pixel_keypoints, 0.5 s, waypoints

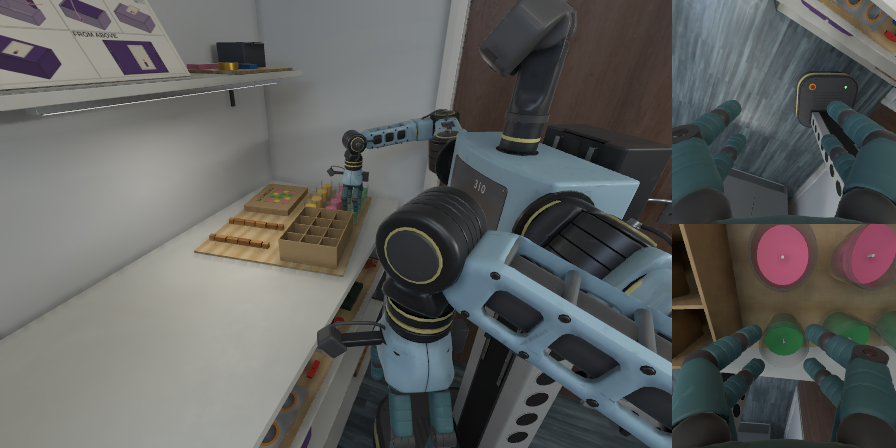R 58 -71 1114, 0 88 48, 25 -47 85, 38, tips 19 -27 131, 19 27 131, -19 27 131, -19 -28 131. L 74 203 350, 0 88 48, -8 -48 87, 76, tips 19 46 131, 19 -46 131, -19 -46 131, -19 46 131. Base. Camera 555, 1 -88 -48

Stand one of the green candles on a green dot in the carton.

R516421500514473507517466493t500509498i500486497m500487498r500512498 L578655500554715495576837506t500500500i500499500m500499500r500500500 B500500500
